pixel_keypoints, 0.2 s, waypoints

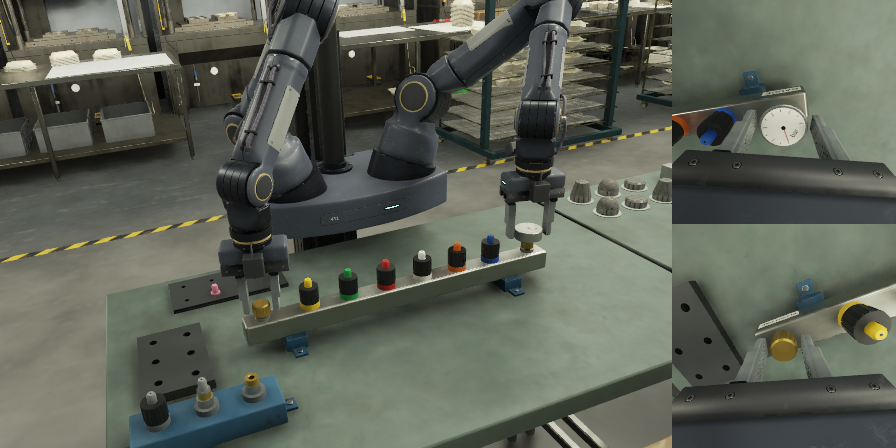R -129 139 988, 6 91 42, 99 -9 5, 40. L 384 12 1141, 6 91 42, 99 -10 6, 64. Base. Camera 1437, -7 -91 -41

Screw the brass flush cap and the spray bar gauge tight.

R418525500410625490442611508 L696423500706500512674514489 B500500500
